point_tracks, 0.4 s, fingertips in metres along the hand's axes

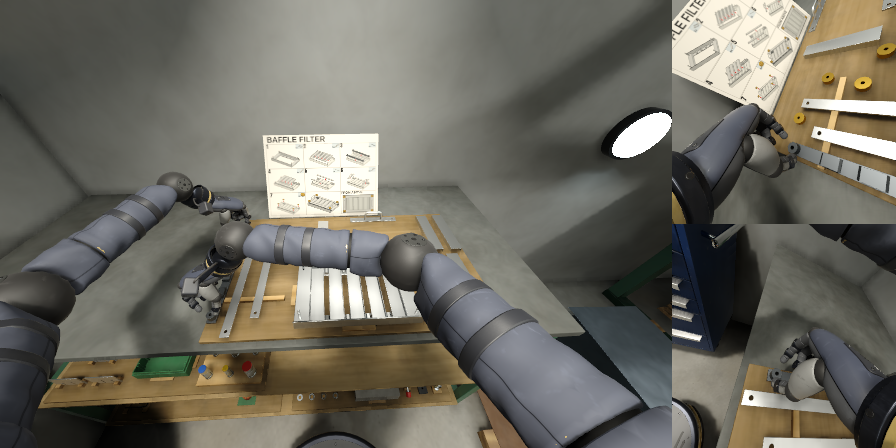R -298 195 514, -4 88 48, -98 -13 16, 15, tips 15 26 124, 15 68 126, 6 44 74, -10 40 66, -21 39 60. L -310 14 725, 0 76 65, -67 48 -56, 15, tips 15 -25 124, 15 -68 126, 6 -43 74, -10 -40 66, -22 -39 59. Base. Camera 1400, 0 -76 -65
0: (191.4, 267.0, 0.456)
1: (212.1, 309.4, 0.511)
2: (198.5, 306.4, 0.517)
3 thumb: (0.015, 0.026, 0.124)
4 index: (0.015, 0.068, 0.126)
5 middle: (0.006, 0.044, 0.074)
6 ring: (-0.010, 0.040, 0.066)
7 little: (-0.021, 0.039, 0.060)
10: (227.5, 196.3, 0.647)
11: (234.0, 230.1, 0.715)
12: (244.0, 224.7, 0.735)
13 thumb: (0.015, -0.025, 0.124)
14 index: (0.015, -0.068, 0.126)
15 middle: (0.006, -0.043, 0.074)
16 ring: (-0.010, -0.040, 0.066)
17 little: (-0.022, -0.039, 0.059)
base: (0.000, 0.000, 0.000)

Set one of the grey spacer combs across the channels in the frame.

0: (193.8, 269.8, 0.464)
1: (214.0, 311.4, 0.518)
2: (200.5, 308.4, 0.524)
10: (228.6, 198.7, 0.653)
11: (234.9, 232.1, 0.721)
12: (244.8, 226.6, 0.741)
13 thumb: (0.014, -0.025, 0.125)
16 ring: (-0.010, -0.040, 0.065)
17 little: (-0.022, -0.039, 0.060)
